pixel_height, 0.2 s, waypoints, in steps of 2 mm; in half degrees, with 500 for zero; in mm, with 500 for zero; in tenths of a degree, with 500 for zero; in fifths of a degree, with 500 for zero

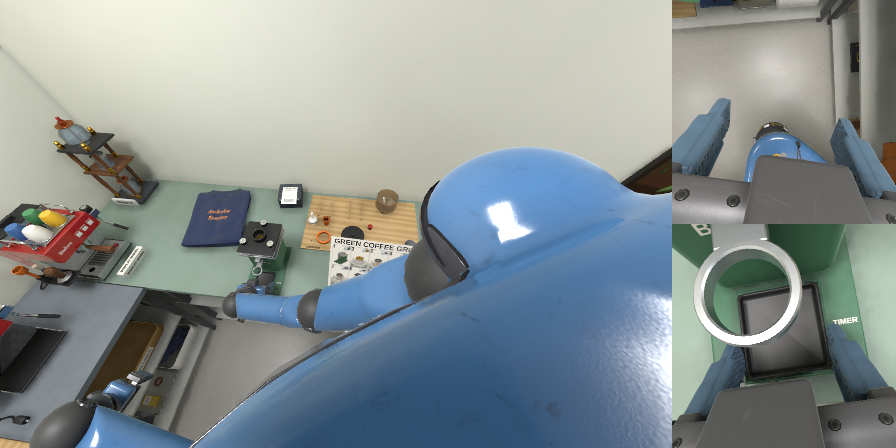R -306 904 325, 5 81 58, 100 1 -10, 76. L -518 709 -38, -32 94 12, 37 1 93, 94. Base. Head -38 55. Camera 1741, 0 82 57, 100 0 0

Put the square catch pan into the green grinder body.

R261284419500500500515 L128398516 B500500500
